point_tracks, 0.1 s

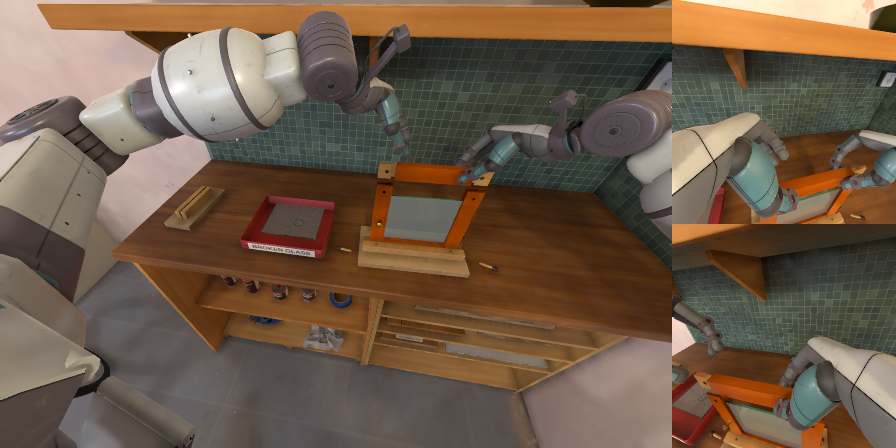R 297 -119 573, -58 53 62, 13 -69 72, 13, tips 21 41 153, 29 74 154, 6 75 154. L 146 -181 539, 57 64 51, -13 68 -72, 50, tips 21 -23 153, 30 -93 155, 6 -93 155. Base. Head 22 43. Camera 605, 0 -73 -69
0: (515.4, 133.1, 0.499)
1: (464.0, 175.8, 0.561)
2: (460.6, 168.2, 0.585)
3: (0.021, 0.041, 0.153)
4: (0.029, 0.074, 0.154)
5: (0.006, 0.075, 0.154)
10: (374.8, 90.7, 0.478)
11: (402.7, 148.2, 0.514)
12: (400.6, 134.1, 0.564)
13: (0.021, -0.023, 0.153)
14: (0.030, -0.093, 0.155)
15: (0.006, -0.093, 0.155)
base: (0.000, 0.000, 0.000)
head: (0.381, 0.756)

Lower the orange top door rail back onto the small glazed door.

0: (515.0, 132.3, 0.501)
1: (463.0, 173.3, 0.568)
2: (461.0, 168.7, 0.582)
3: (0.026, 0.086, 0.131)
4: (0.029, 0.042, 0.137)
5: (0.007, 0.057, 0.145)
10: (374.8, 90.6, 0.478)
11: (402.7, 148.1, 0.514)
12: (400.5, 134.0, 0.564)
13: (0.022, -0.023, 0.154)
14: (0.030, -0.093, 0.154)
15: (0.006, -0.094, 0.154)
